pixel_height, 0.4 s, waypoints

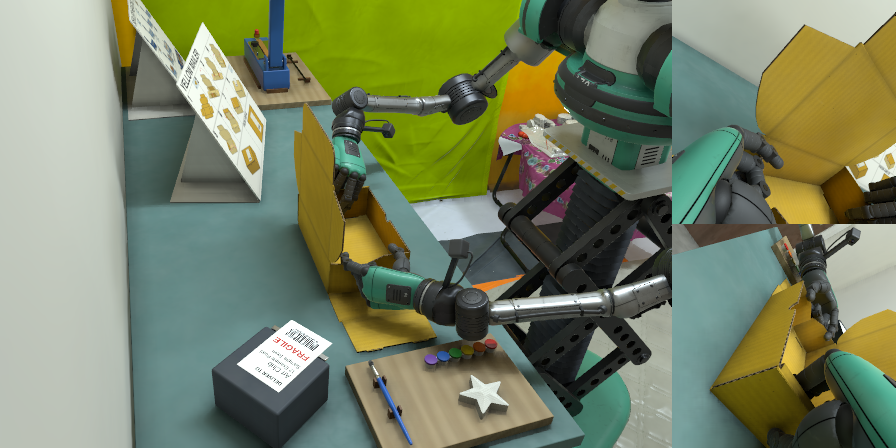R 34 654 1032, -32 91 -27, 31 -17 -93, 5, tips 14 34 123, 23 53 126, 7 54 126, -10 43 56, -22 42 51. L 85 623 828, -22 17 96, 97 0 23, 47, tips 21 -4 124, 15 -89 124, 6 -44 74, -10 -41 66, -21 -39 59. Base. Camera 689, 2 56 83, 100 -4 0

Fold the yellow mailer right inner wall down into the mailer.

R338205036501500499502t500498500i500502500m500501500r500501500l500500500 L368257058501499498504t494503500i496498499m501500500r500500500l499500500 B500500500
